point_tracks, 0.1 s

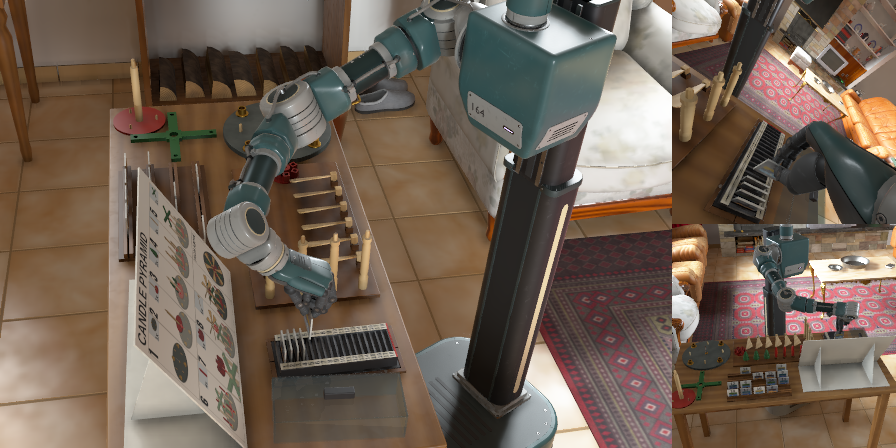R -44 140 1453, 1 77 64, 99 -9 10, 0, tips 15 39 124, 24 52 125, 6 54 125, -10 42 56, -22 41 51. Base. Camera 1155, 5 -78 -63
0: (306.4, 252.9, 1.377)
1: (302.8, 307.1, 1.452)
2: (314.6, 305.9, 1.454)
3: (0.015, 0.039, 0.124)
4: (0.024, 0.052, 0.125)
5: (0.006, 0.054, 0.125)
6: (-0.010, 0.042, 0.056)
7: (-0.022, 0.041, 0.051)
base: (0.000, 0.000, 0.000)

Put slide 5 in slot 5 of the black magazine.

0: (306.4, 259.1, 1.384)
1: (302.7, 312.9, 1.460)
2: (314.5, 311.6, 1.462)
3: (0.016, 0.047, 0.121)
4: (0.022, 0.047, 0.124)
5: (0.006, 0.050, 0.123)
7: (-0.021, 0.041, 0.052)
